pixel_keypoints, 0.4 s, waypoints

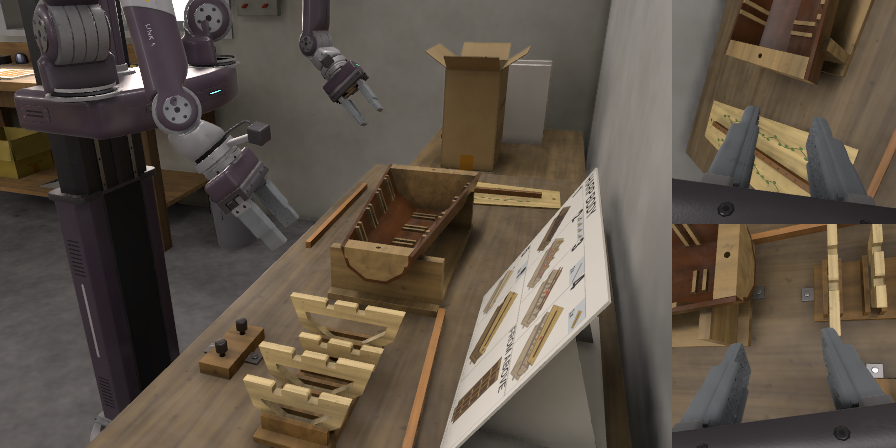R -82 6 855, 63 73 28, -19 49 -85, 59. L 78 -258 1331, 57 80 -20, -71 59 38, 40. Base. Camera 516, -2 -92 -40

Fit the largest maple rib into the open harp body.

R437455463497540436484567455 L509265479523342503544323504 B500500500
